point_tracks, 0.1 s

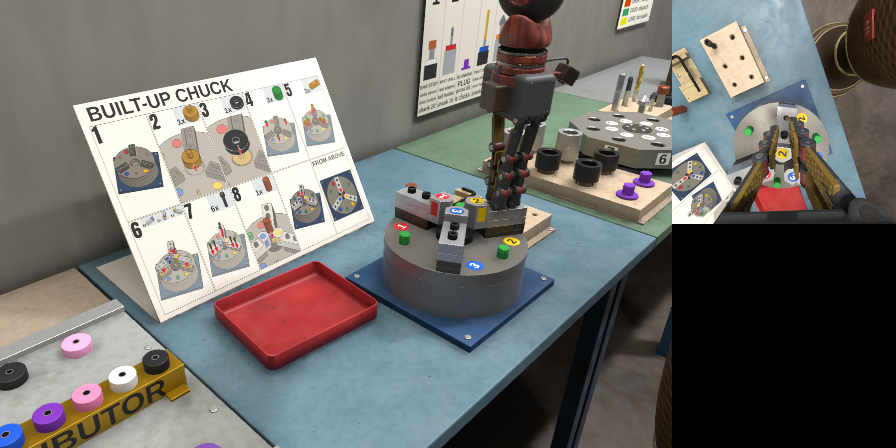R 241 -47 851, -1 88 47, 40 43 -81, 16. Camera 507, 1 -88 -47
0: (512.0, 110.9, 0.795)
1: (491.8, 186.1, 0.865)
2: (507.5, 195.7, 0.836)

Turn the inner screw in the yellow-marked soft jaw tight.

0: (509.2, 110.8, 0.797)
1: (482.1, 186.6, 0.865)
2: (512.8, 194.5, 0.841)
